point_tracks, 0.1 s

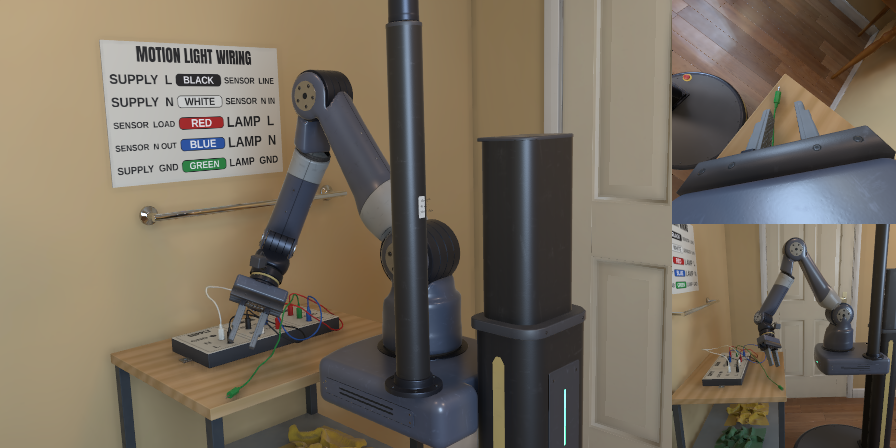R -187 230 1359, -28 85 -45, -94 -34 -5, 33. Base. Camera 516, -4 -99 -15
0: (261.7, 284.8, 1.413)
1: (254.3, 342.3, 1.360)
2: (229.5, 333.6, 1.357)
base: (0.000, 0.000, 0.000)

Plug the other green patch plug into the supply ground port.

0: (257.3, 291.0, 1.400)
1: (250.2, 348.4, 1.341)
2: (225.0, 341.1, 1.346)
